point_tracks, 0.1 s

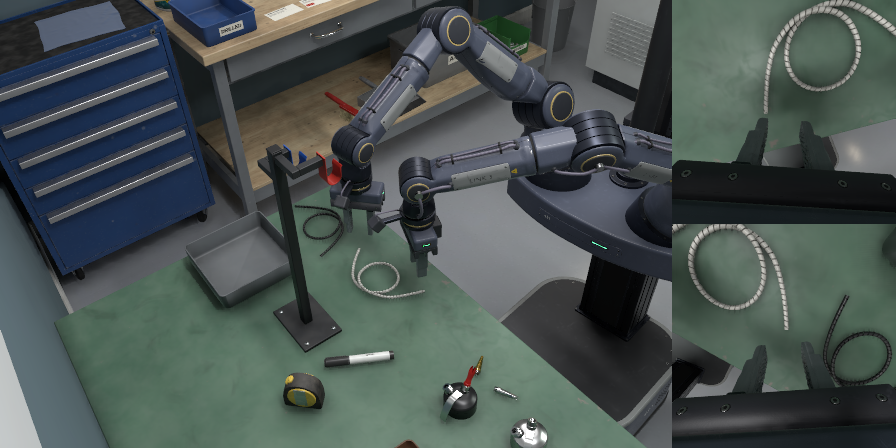R 55 8 1460, 9 74 67, -96 -11 26, 38. L 173 83 1360, 10 74 67, -20 -64 74, 35. Camera 1897, -9 -74 -67
0: (355.7, 184.8, 1.379)
1: (371.9, 227.9, 1.452)
2: (347.0, 224.9, 1.467)
10: (416.9, 220.3, 1.280)
11: (413.7, 254.0, 1.380)
12: (421.4, 272.0, 1.339)

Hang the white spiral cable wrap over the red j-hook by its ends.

0: (355.4, 185.1, 1.379)
1: (371.6, 228.1, 1.452)
2: (346.8, 225.2, 1.466)
10: (416.8, 220.7, 1.280)
11: (413.7, 254.3, 1.380)
12: (421.4, 272.3, 1.340)
